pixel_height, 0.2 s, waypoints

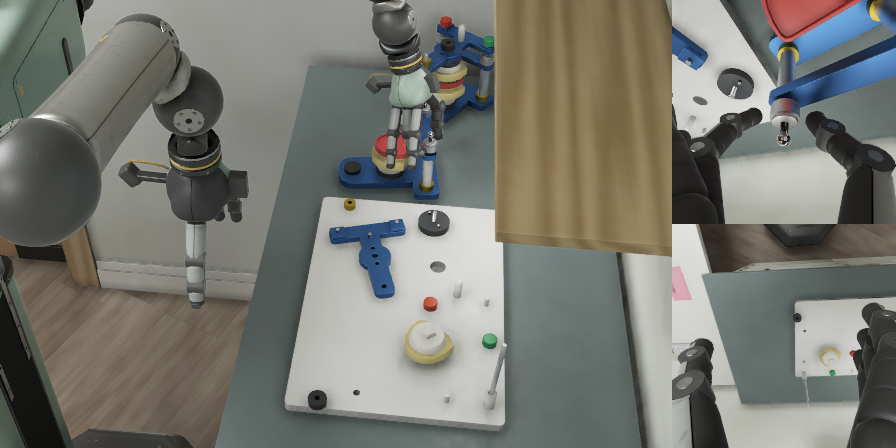R -163 844 823, 0 100 0, 9 0 100, 126, tips 0 -75 145, 23 74 147, 0 74 147, -23 74 147. L 169 1088 1345, 30 92 -23, 57 2 82, 39, tips 0 29 145, 23 -95 136, 0 -27 147, -23 -93 137. Base. Camera 1223, 0 70 72, 100 0 0

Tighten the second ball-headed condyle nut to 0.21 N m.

R207250379500500500500 L429133149500494501502t500502500i500493494m500499500r500493495 B500500500
